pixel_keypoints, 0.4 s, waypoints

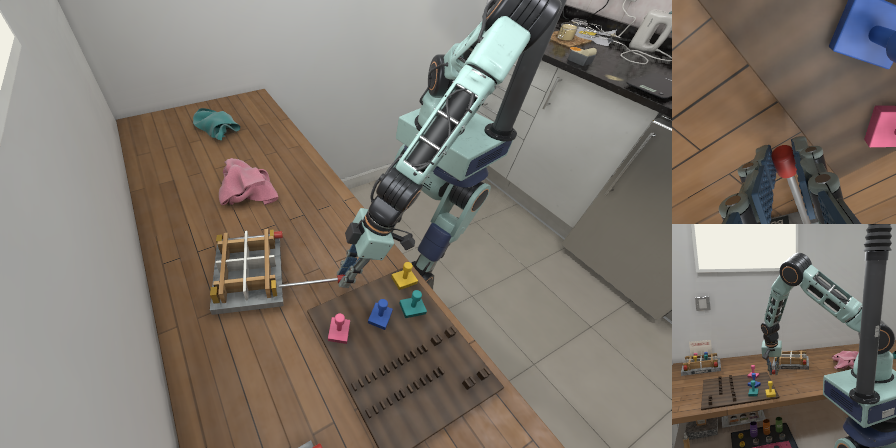R 22 126 854, -35 68 64, 15 72 -68, 18. Camera 765, 2 -69 -72

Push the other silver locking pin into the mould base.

R490535487473577481474588495
